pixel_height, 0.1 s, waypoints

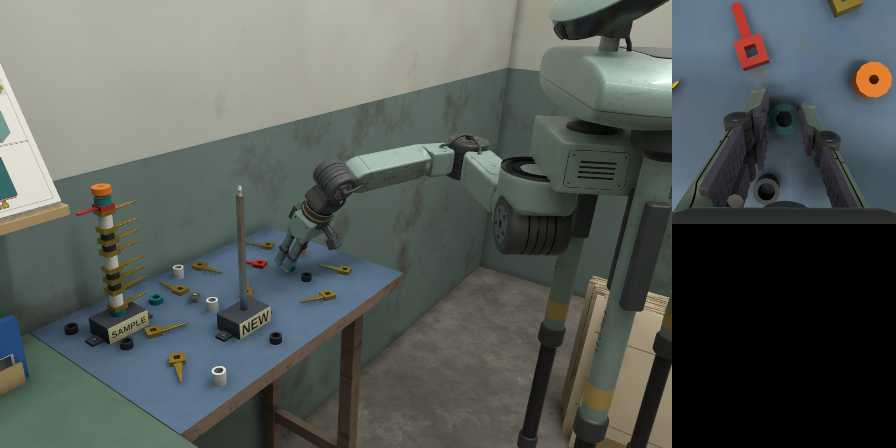R -89 580 1172, -39 87 29, 59 0 81, 25. Base. Camera 608, 1 39 92, 100 -3 0

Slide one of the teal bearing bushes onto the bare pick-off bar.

R286236089499500500490 B500500500
